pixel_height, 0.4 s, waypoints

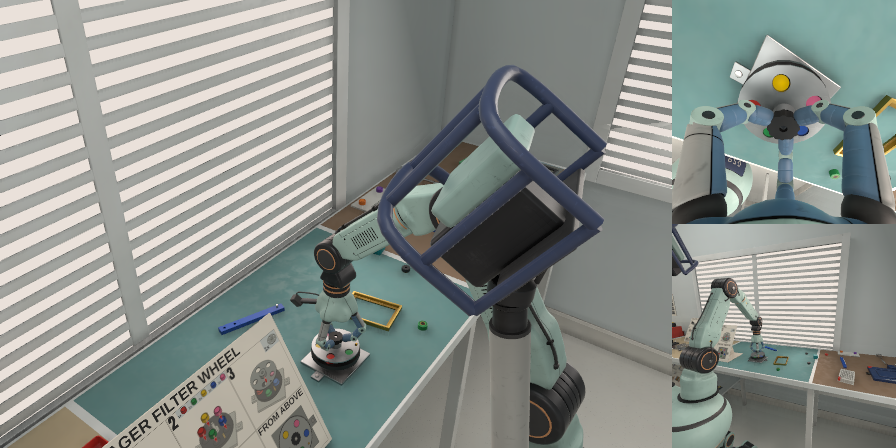R 7 958 1018, 0 100 -1, 56 1 83, 25, tips 0 -21 131, 18 10 131, -16 12 131. Base. Camera 1017, 0 53 85, 100 -1 0

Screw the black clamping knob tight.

R335339061501533500485t500515490i478489483m517485485 B500500500
